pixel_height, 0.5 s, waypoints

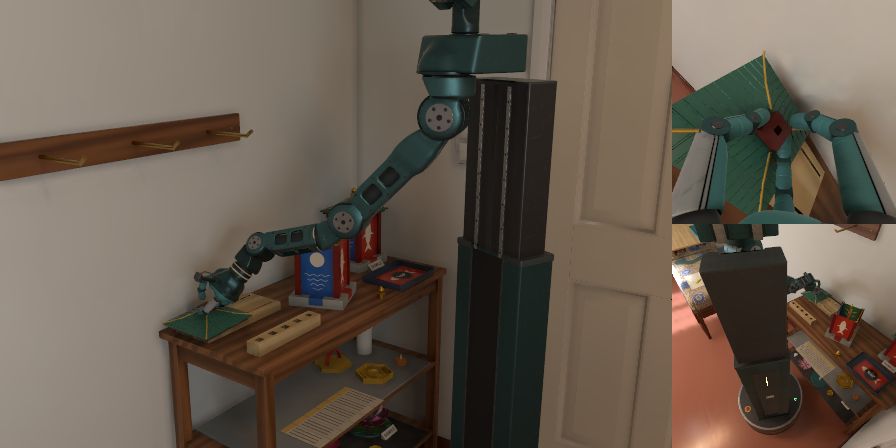R -363 699 1762, -63 62 47, 27 -40 88, 31, tips 0 -28 153, 16 9 150, -22 13 152. Base. Camera 782, 0 26 96, 100 1 0

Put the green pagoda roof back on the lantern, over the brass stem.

R204290115500500500483t500510497i497499500m509495497 B500500500
